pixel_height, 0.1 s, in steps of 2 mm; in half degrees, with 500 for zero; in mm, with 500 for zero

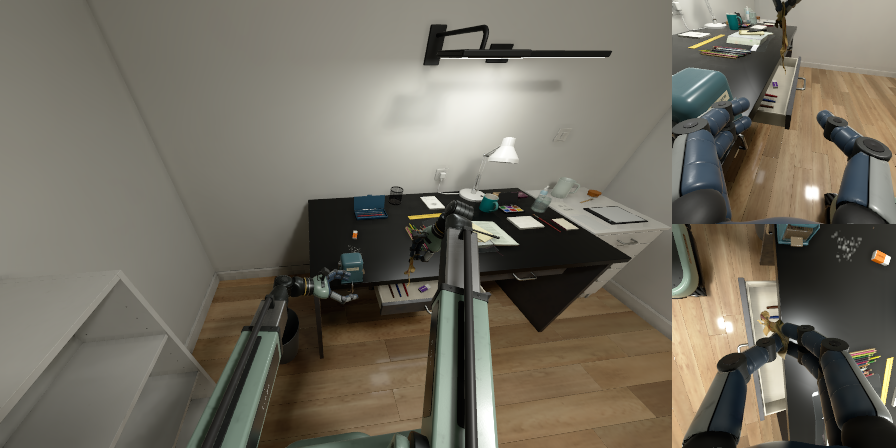R 300 595 607, -24 94 24, -9 -27 96, 0, tips 0 -7 146, 12 5 148, -12 6 147. L 51 677 529, 92 31 25, 26 0 -96, 74, tips 0 46 146, 12 -45 147, -12 -45 146. Camera 1535, 0 60 80, 100 0 0

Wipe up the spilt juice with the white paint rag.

R415254470t500512494i500490495m500491496 L349285429500500500501t500500500i500500500m500500500
